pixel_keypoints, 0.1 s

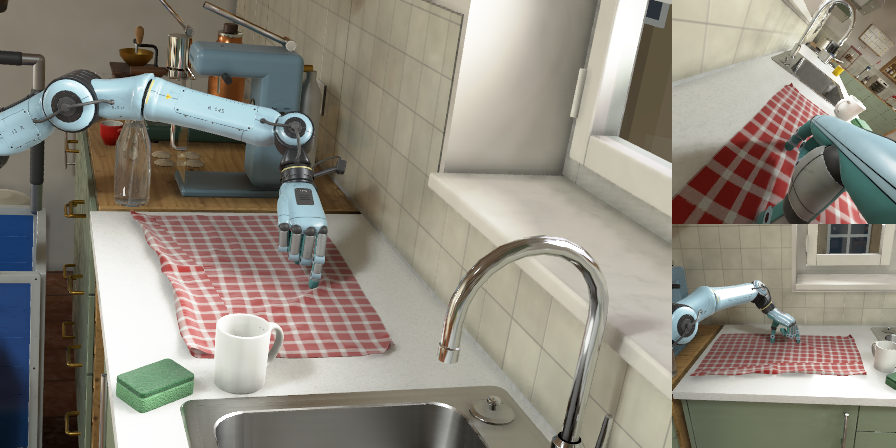R -57 85 1796, -11 93 34, 27 36 -90, 66, tips 18 -2 148, 18 113 149, 8 52 88, -12 48 79, -26 46 71. Camera 711, 11 -93 -34

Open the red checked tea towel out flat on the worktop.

R476478501464554499475578502t501501500i500499500m499500499r500500500l500500500
